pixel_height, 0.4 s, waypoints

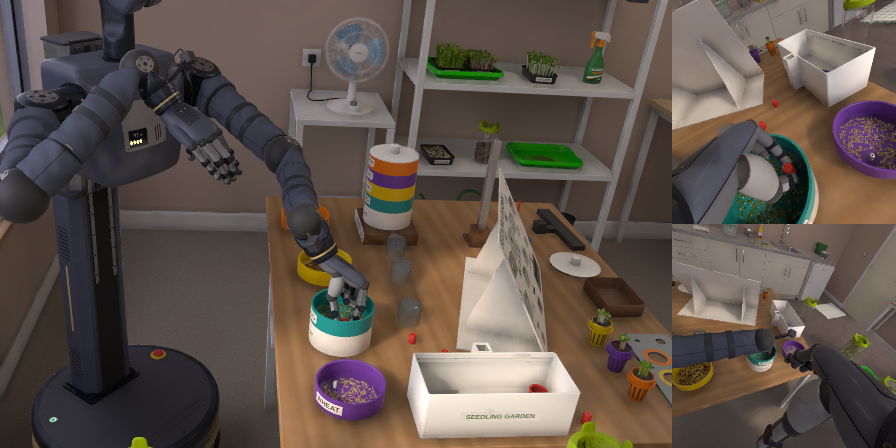R -200 527 1291, 20 94 28, 83 0 -56, 96, tips 15 -12 123, 21 106 124, 4 106 125, -13 107 122, -28 104 102. L 86 815 1202, -3 95 -30, -100 -4 -3, 5, tips 16 -32 125, 17 -58 125, 7 -45 62, -10 -43 56, -22 -42 51. Base. Camera 885, 4 44 90, 100 -8 0

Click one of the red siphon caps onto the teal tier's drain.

R212163357i500500500 L345320069500500500508t500506500i499493500m500500501r500500501l501501500
